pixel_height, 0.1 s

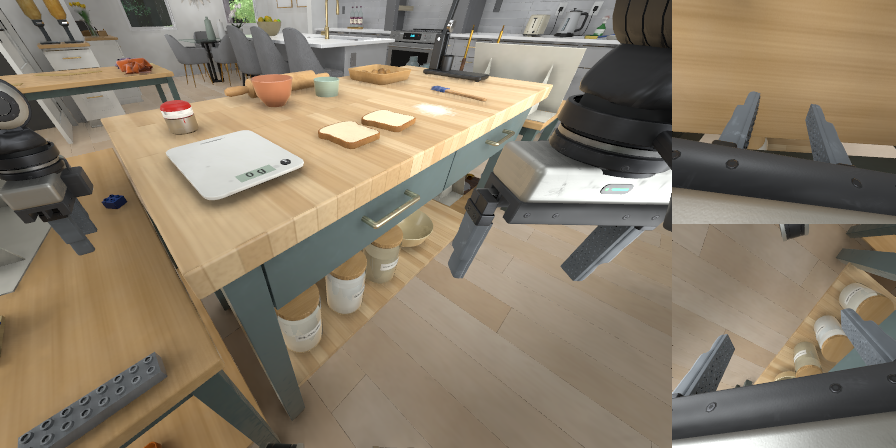R 187 193 161, 0 100 0, -100 0 3, 110. L -425 281 296, -5 100 -5, -56 1 83, 48. Base. Camera 354, 0 65 76, 100 0 0

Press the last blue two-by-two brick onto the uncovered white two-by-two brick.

R517264161 L084228056495473508500 B500500500
